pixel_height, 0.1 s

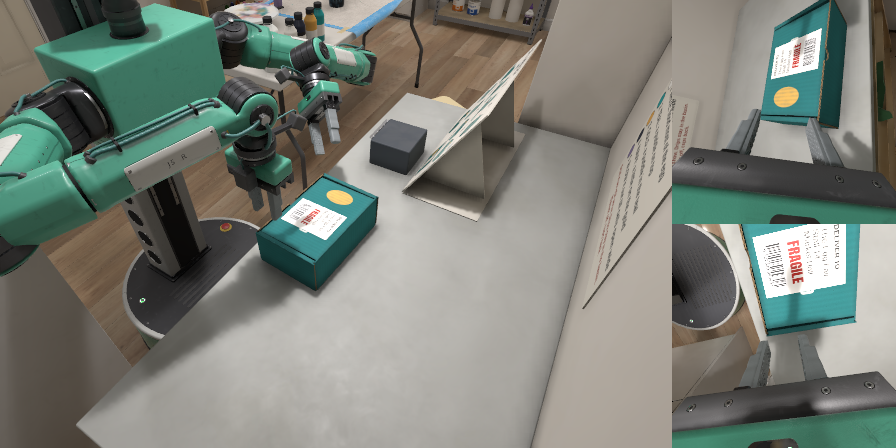R -132 531 567, 1 100 1, 82 -1 -57, 34. L -24 531 772, 19 56 -81, -54 75 39, 56. Base. Camera 689, -1 71 70, 100 1 0

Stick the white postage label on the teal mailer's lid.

R247211172500500501500 L333135167513491505500 B500500500
